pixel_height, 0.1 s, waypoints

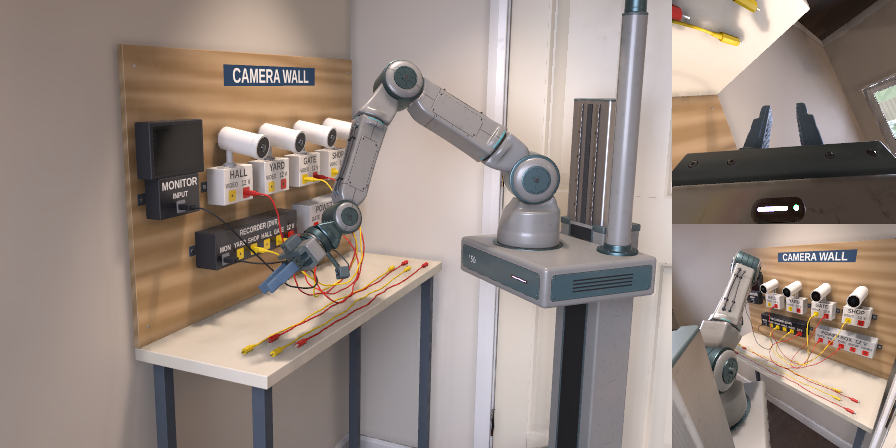R -135 397 1390, -66 51 -55, 46 -31 -83, 29. Base. Camera 542, 0 19 98, 100 0 0

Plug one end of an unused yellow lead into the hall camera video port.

R261306099524488502500
